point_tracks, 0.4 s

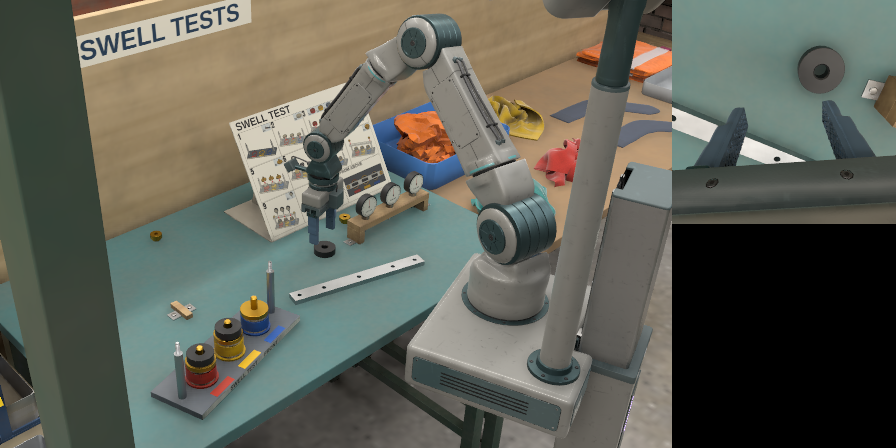R -31 16 1949, -2 85 53, 48 -45 75, 65. Base. Camera 1967, 2 -85 -53
0: (322.0, 184.2, 1.886)
1: (311.9, 238.9, 1.917)
2: (330.5, 221.8, 1.981)
base: (0.000, 0.000, 0.000)

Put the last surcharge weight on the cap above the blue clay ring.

0: (324.3, 189.6, 1.947)
1: (314.1, 242.9, 1.977)
2: (332.8, 225.6, 2.043)
